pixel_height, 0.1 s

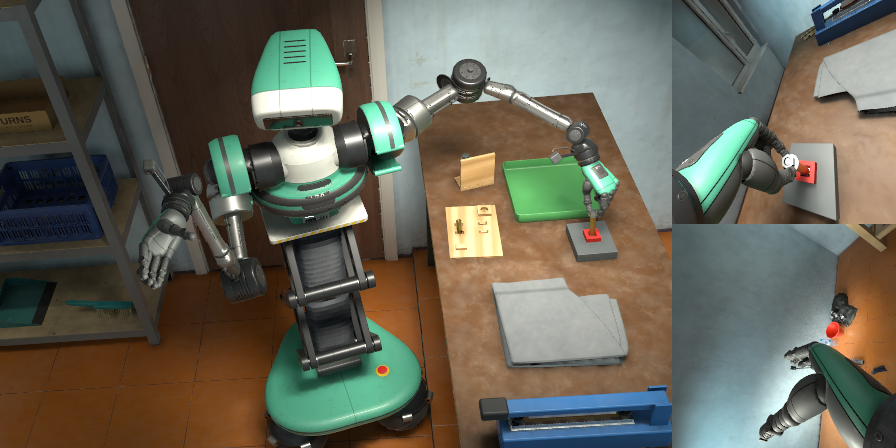R -427 1008 1066, 47 -17 -87, -77 39 -50, 96, tips 15 -12 123, 21 106 124, 4 106 125, -13 107 122, -28 104 102. L 567 1443 1586, -2 100 -3, -56 2 83, 6, tips 16 -31 124, 16 -61 125, 7 -44 63, -10 -41 57, -22 -41 51. Base. Camera 1574, -7 67 74, 100 10 0

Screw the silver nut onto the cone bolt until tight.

R167256565500500500500t500500500 L594210127503561494494t501489496i502510497m500500500r499499500l500500500 B500500500
